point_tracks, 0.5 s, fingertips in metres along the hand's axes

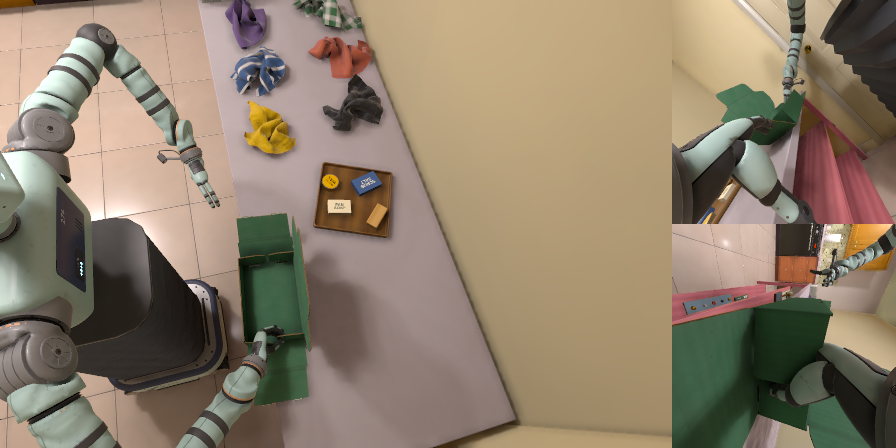R -148 309 1108, 63 5 77, -27 -92 28, 0, tips 15 35 104, 18 45 105, 5 44 105. L -389 -84 1245, 15 71 69, -54 -52 66, 81, tips 13 31 89, 18 -110 90, 3 -111 91. Base. Camera 1180, 10 -41 -91
0: (244.8, 345.2, 1.016)
1: (281.2, 340.8, 1.106)
2: (279.5, 333.5, 1.111)
3 thumb: (0.015, 0.035, 0.104)
4 index: (0.018, 0.045, 0.105)
5 middle: (0.005, 0.044, 0.105)
10: (191.6, 163.4, 1.162)
11: (201.6, 187.8, 1.278)
12: (212.7, 203.6, 1.212)
13 thumb: (0.013, 0.031, 0.089)
14 index: (0.018, -0.110, 0.090)
15 middle: (0.003, -0.111, 0.091)
base: (0.000, 0.000, 0.000)

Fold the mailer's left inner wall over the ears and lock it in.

0: (244.7, 345.5, 1.019)
1: (281.3, 340.9, 1.108)
2: (279.6, 333.5, 1.114)
3 thumb: (0.020, 0.068, 0.084)
4 index: (0.016, 0.023, 0.093)
5 middle: (0.004, 0.027, 0.094)
10: (205.3, 162.1, 1.165)
11: (214.1, 186.9, 1.279)
12: (224.8, 202.9, 1.211)
13 thumb: (0.013, 0.027, 0.093)
14 index: (0.018, -0.101, 0.097)
15 middle: (0.003, -0.103, 0.098)
